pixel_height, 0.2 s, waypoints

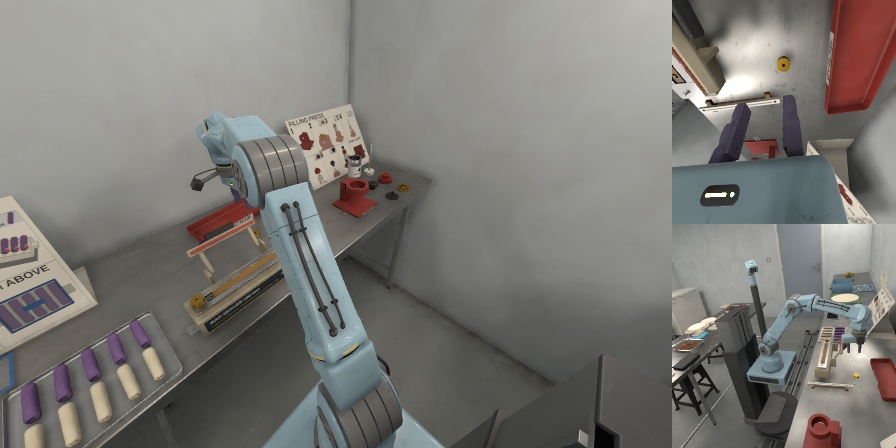R -290 391 612, 0 100 1, -82 -1 57, 40. Base. Camera 550, 0 62 78, 100 0 0

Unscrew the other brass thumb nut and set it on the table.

R230201181499527500500 B500500500
